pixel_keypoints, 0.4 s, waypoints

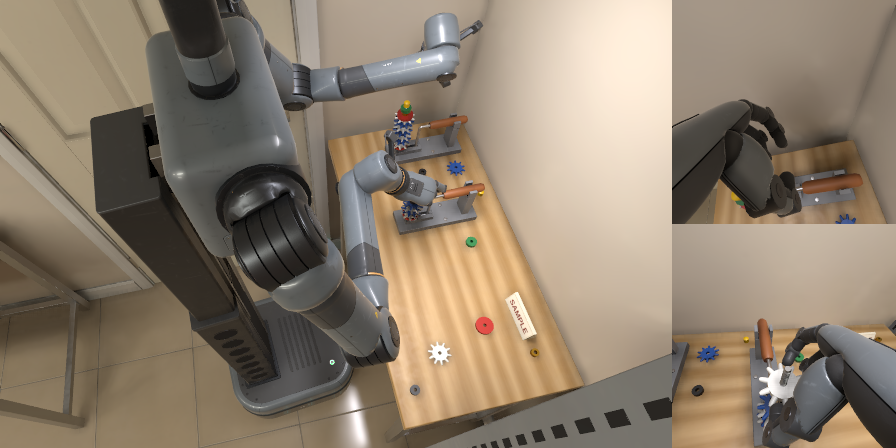R 202 -87 1130, 6 3 100, 95 30 -7, 30, tips 18 15 109, 27 78 109, 6 45 64, -14 43 56. L 266 -377 1194, 37 54 76, 44 61 -65, 17, tips 17 -23 108, 26 -69 109, 6 -44 75, -13 -40 66. Base. Camera 1129, -2 -49 -87

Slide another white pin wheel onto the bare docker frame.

R582454541570458536583465537t501505499i499495499m500500500r500500500 L590227500605290498595279502t500500500i499500500m500500500r500500500 B500500500
